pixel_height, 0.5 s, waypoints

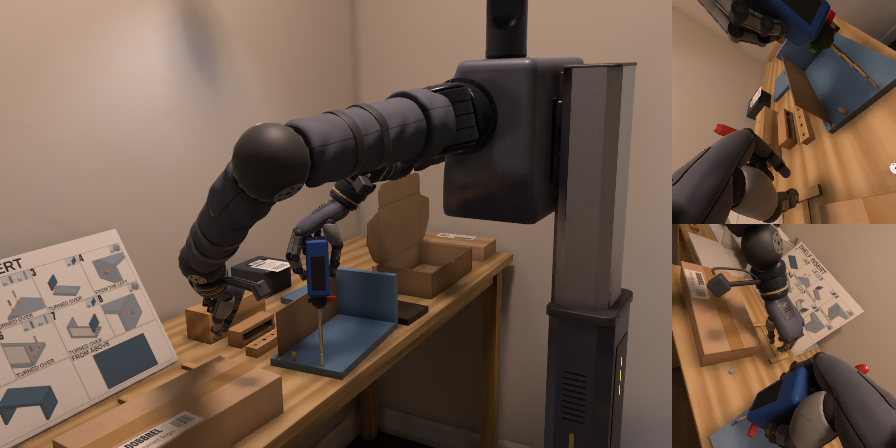R -49 365 1166, 1 100 -4, -100 1 -4, 36, tips 15 20 124, 24 70 125, 7 71 125, -10 43 56, -22 42 51. L -228 461 1131, -26 94 21, -31 13 -94, 6, tips 14 -32 125, 15 -62 126, 7 -43 74, -10 -40 66, -22 -39 59. Base. Camera 569, -1 23 97, 100 4 0

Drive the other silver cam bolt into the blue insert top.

R316270204501506501485t506542484i497478493m498479491r500500500l500500500 L221329108500500500499t500500500i500500500m500500500r500500500l501501499 B500500500
